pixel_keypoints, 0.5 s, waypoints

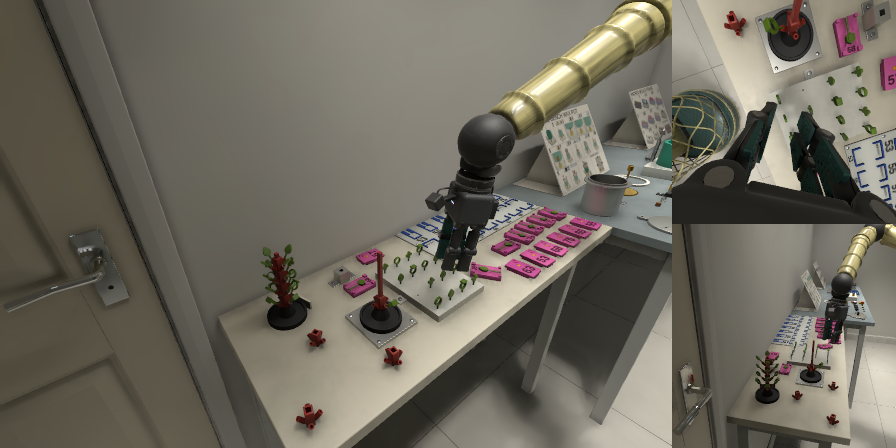R 234 65 636, -6 88 47, 1 -47 88, 30. Camera 506, -7 -89 -46

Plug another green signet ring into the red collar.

R647479532617553573628538548
